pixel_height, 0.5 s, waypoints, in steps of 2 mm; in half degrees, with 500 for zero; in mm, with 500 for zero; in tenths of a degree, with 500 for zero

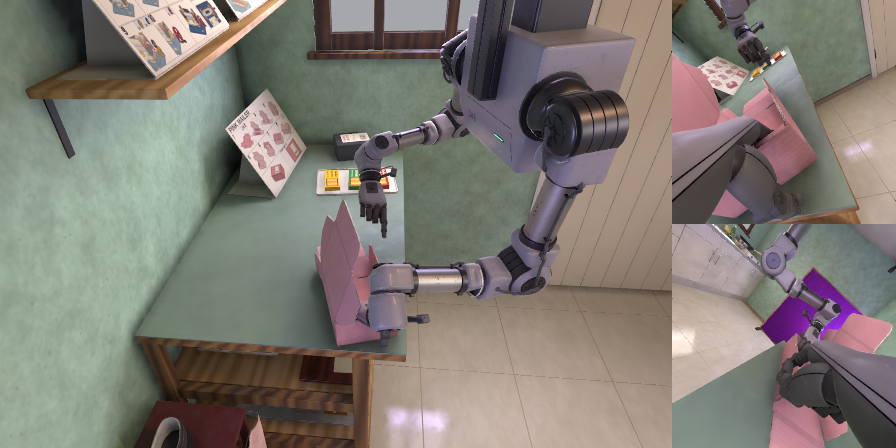R 93 777 1066, -7 96 -28, 13 -27 -95, 0, tips 33 78 95, 26 106 124, 5 40 64, -11 37 59, -27 36 54. L 73 837 707, 0 100 2, 18 2 -98, 43, tips 15 -17 124, 23 -76 125, 5 -75 125, -13 -77 122, -34 -77 109. Base. Camera 1653, -2 58 81, 100 4 0

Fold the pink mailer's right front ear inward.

R357247409500495498500t500500500i501505497m500500500r500500500l500500500 L379339402496500499498t500500500i499507499m500497501r500500500 B500500500
